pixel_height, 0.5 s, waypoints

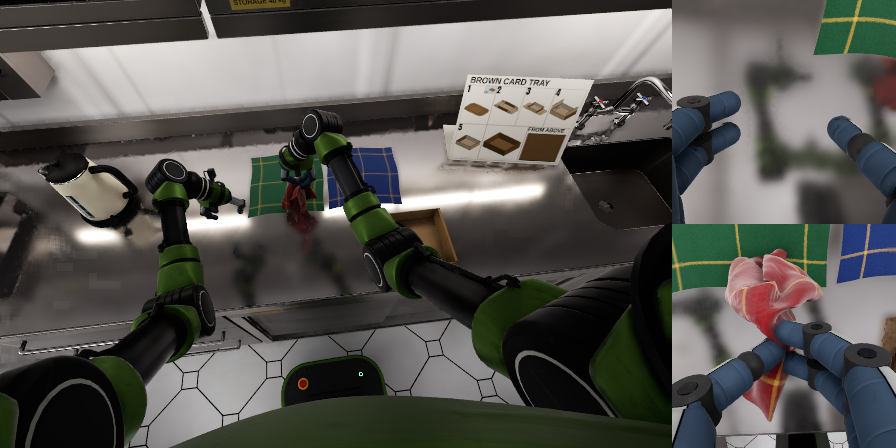R -105 728 542, -1 100 9, 99 0 15, 0, tips 0 -7 144, 12 3 146, -12 4 145. L -335 806 485, -1 99 14, 99 -1 14, 58, tips 0 38 145, 12 -37 147, -12 -37 146. Base. Camera 928, 0 88 48, 100 0 0

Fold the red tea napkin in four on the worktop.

R300199155501502500500t500527483i500478488m500481490 L226211122500500500501t500500500i500501500m500500500 B500499500
